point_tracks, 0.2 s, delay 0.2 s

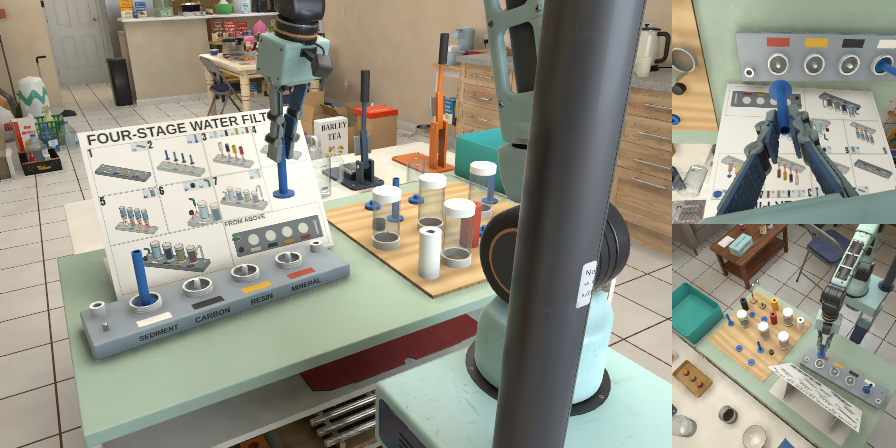R -91 -127 903, -17 83 54, -66 31 -69, 14. Base. Camera 483, -2 -92 -39
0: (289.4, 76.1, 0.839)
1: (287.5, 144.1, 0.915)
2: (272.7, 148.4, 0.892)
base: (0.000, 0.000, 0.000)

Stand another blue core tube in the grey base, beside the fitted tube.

0: (242.1, 111.7, 0.810)
1: (239.9, 180.0, 0.882)
2: (228.2, 184.7, 0.861)
